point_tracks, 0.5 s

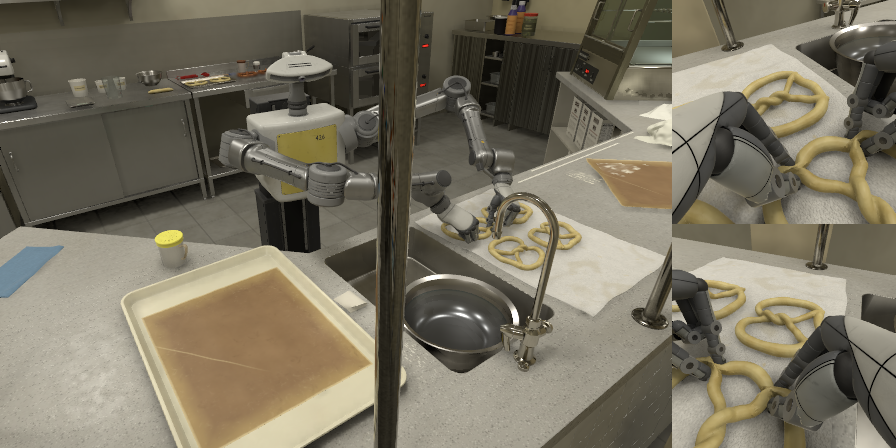R 430 39 1435, 41 59 70, 63 37 -68, 0, tips 16 38 134, 18 60 136, 7 47 74, -11 44 66. L 514 12 1478, -37 89 28, -45 -43 78, 0, tips 16 -37 135, 18 -59 137, 7 -47 76, -11 -44 67. Base. Camera 1670, -3 -87 -49
0: (461.8, 212.7, 1.351)
1: (467.3, 234.2, 1.442)
2: (472.6, 236.6, 1.428)
3: (0.016, 0.038, 0.134)
4: (0.018, 0.060, 0.136)
5: (0.007, 0.047, 0.074)
6: (-0.011, 0.044, 0.066)
10: (509.1, 193.4, 1.444)
11: (489.5, 225.2, 1.486)
12: (493.9, 227.9, 1.470)
13: (0.016, -0.037, 0.135)
14: (0.018, -0.059, 0.137)
15: (0.007, -0.047, 0.076)
16: (-0.011, -0.044, 0.067)
base: (0.000, 0.000, 0.000)

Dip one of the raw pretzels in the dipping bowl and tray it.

0: (456.7, 184.7, 1.320)
1: (463.3, 209.2, 1.408)
2: (468.4, 211.5, 1.394)
3: (0.017, 0.044, 0.133)
4: (0.019, 0.053, 0.134)
10: (505.7, 167.7, 1.411)
11: (485.9, 201.0, 1.452)
12: (490.4, 203.5, 1.436)
13: (0.017, -0.043, 0.133)
14: (0.019, -0.052, 0.134)
15: (0.007, -0.048, 0.074)
16: (-0.011, -0.044, 0.066)
